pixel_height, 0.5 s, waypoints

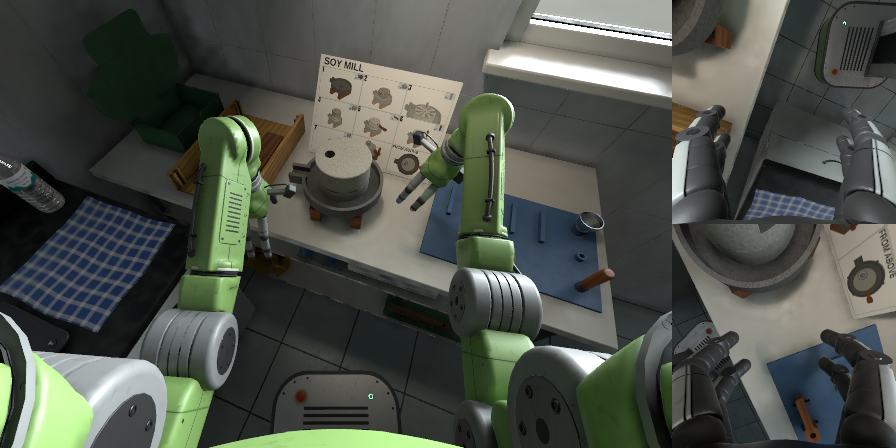R 208 573 462, -19 97 17, 66 0 75, 91, tips 19 -58 147, 18 49 147, -18 50 147, -18 -50 147. L -169 583 364, 0 100 0, 2 0 -100, 126, tips 18 74 147, 18 -74 147, -18 -74 147, -18 74 147. Base. Camera 743, 0 85 53, 100 0 0

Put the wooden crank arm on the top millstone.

R463215136502479503463t500518500i500481500m500481500r500519500 L262224160 B500500500
